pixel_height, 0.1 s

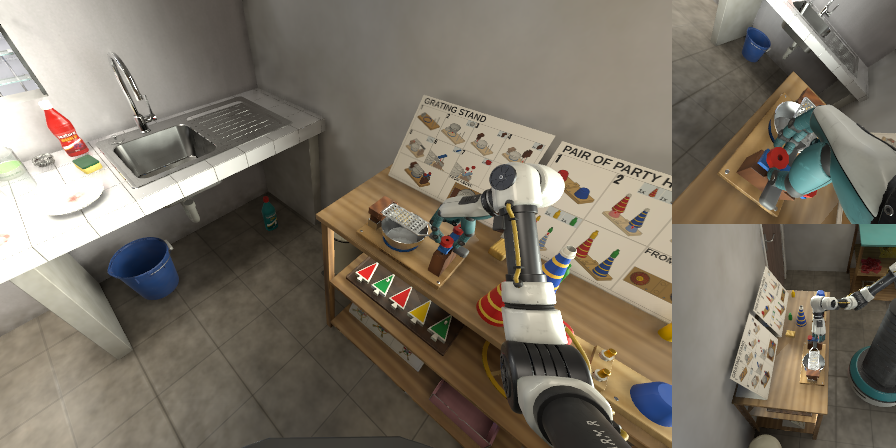R 264 517 472, 0 100 0, -81 0 59, 25, tips 15 23 124, 24 63 126, 6 63 125, -10 40 66, -22 39 59. Base. Head -1 43. Camera 657, 0 70 71, 100 0 0

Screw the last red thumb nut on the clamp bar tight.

R446238141500557500482t501520495i499493498m500493497r500500497l501501497 B500500500
